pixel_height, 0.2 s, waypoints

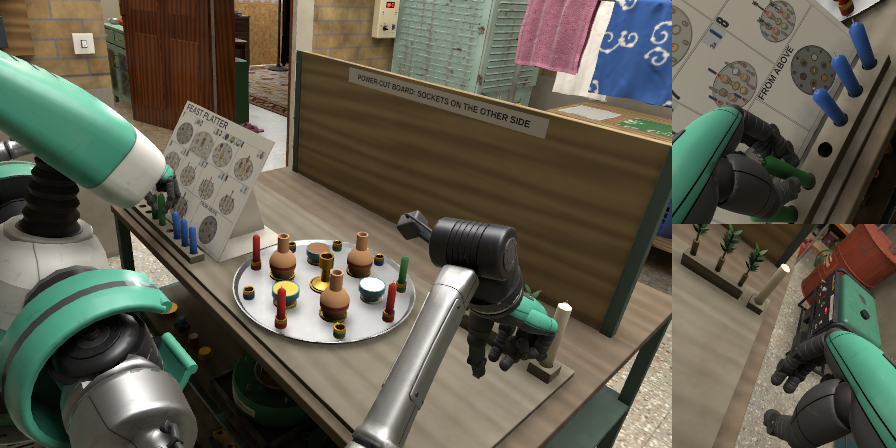R 221 412 473, 0 100 -1, 83 1 56, 23, tips 15 28 124, 24 66 125, 6 66 125, -10 40 66, -22 39 59. L -393 542 1114, 0 100 0, -99 0 -14, 7, tips 15 -37 124, 24 -58 125, 6 -59 125, -10 -41 63, -21 -39 57. Base. Camera 620, 3 45 89, 100 -7 0

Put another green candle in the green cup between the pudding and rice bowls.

R490361207500500500499t500500500i500500500m500500500r500500500l500500500 L159194110499502500493t502484494i498508497m500507497r500500498l500500499 B500500500
